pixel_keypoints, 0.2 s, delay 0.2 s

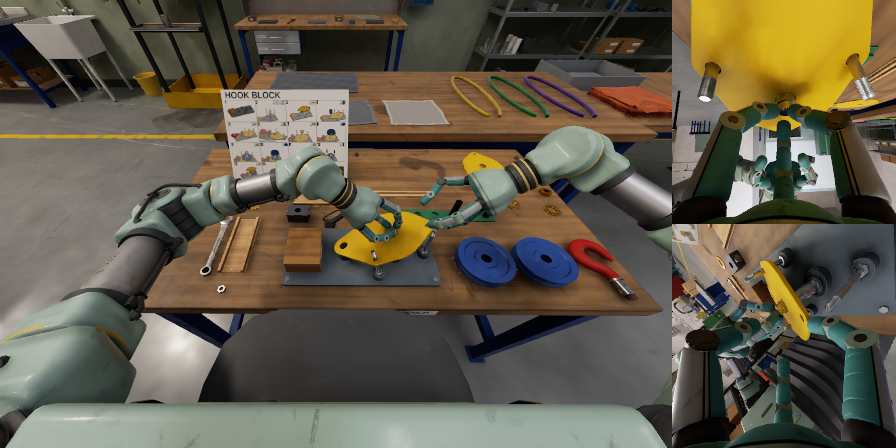R 218 -18 498, -75 42 51, 32 91 -27, 60, tips 0 -38 147, 34 18 147, -33 19 146. L 129 8 537, 72 42 55, -35 -47 81, 12, tips 0 14 146, 12 -7 147, -12 -7 146. Base. Head 0 50. Camera 1366, 0 -64 -77

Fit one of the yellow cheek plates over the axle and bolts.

R660445496592465494606507499t500500500i487493496m500500500 L522471503551500507559512496t500503502i500500500m500500500 B500500500
